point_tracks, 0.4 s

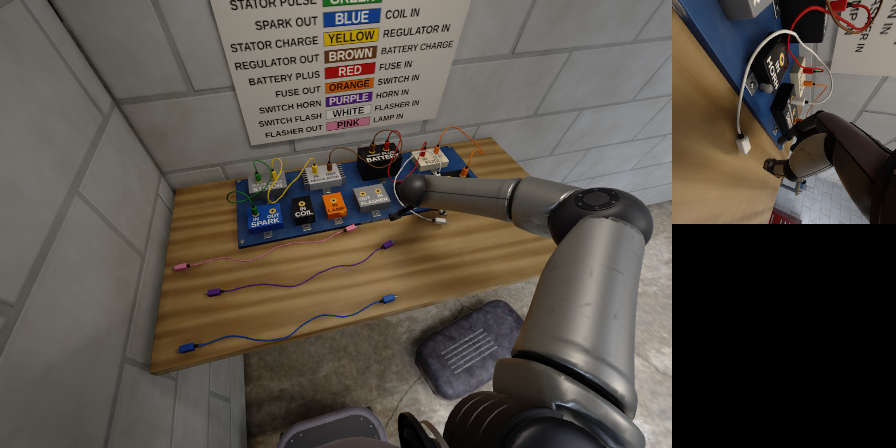R 285 -45 741, 64 55 54, 16 -78 60, 14, tips 12 20 105, 13 58 105, 6 36 62, -8 34 55. Base. Head -14 52. Camera 616, 0 -62 -78
0: (421.0, 177.2, 0.676)
1: (442.6, 210.9, 0.730)
2: (441.7, 201.3, 0.751)
3: (0.012, 0.020, 0.105)
4: (0.013, 0.058, 0.105)
5: (0.006, 0.036, 0.062)
6: (-0.008, 0.034, 0.055)
base: (0.000, 0.000, 0.000)
head: (-0.248, 0.899)

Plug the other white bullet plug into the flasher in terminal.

0: (421.1, 177.2, 0.679)
1: (442.5, 211.4, 0.732)
2: (441.7, 202.1, 0.753)
